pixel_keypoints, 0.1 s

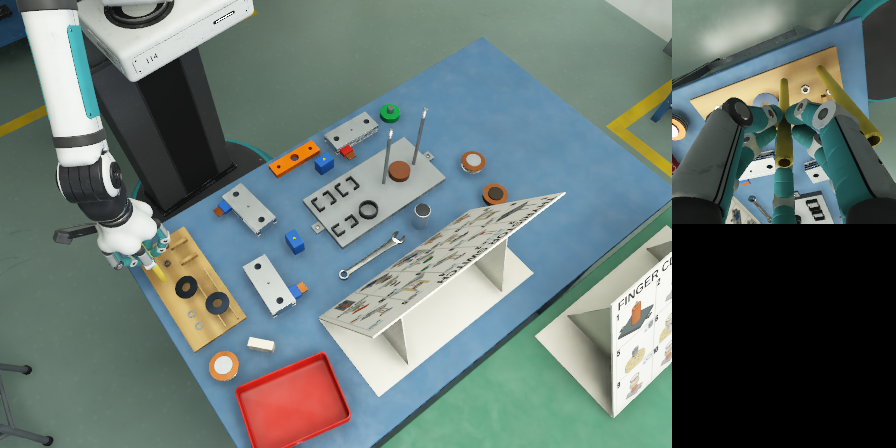R -357 55 988, 0 49 87, 61 -69 39, 17, tips 0 -16 146, 15 -5 147, 9 13 147, -10 13 147, -15 -4 147. Base. Camera 1025, 0 -49 -87

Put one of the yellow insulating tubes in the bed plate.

R287495500304550502314534498t500505500i494502500m497495500r502497500l506502500 B500500500
